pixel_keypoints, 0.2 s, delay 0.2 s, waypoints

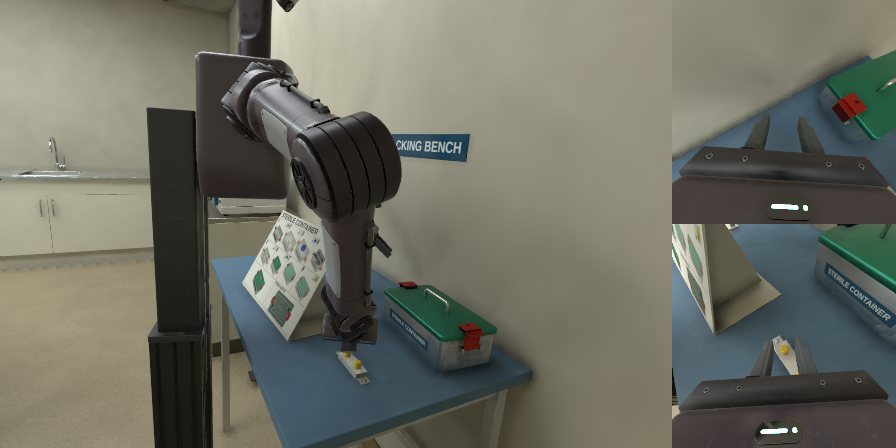R 31 262 826, 2 46 89, 99 8 -6, 29. L 178 95 1228, 68 73 1, -20 20 -96, 40. Base. Camera 506, 6 -97 -22

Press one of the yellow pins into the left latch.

R513654503 L527502500550543500551536500 B500500500
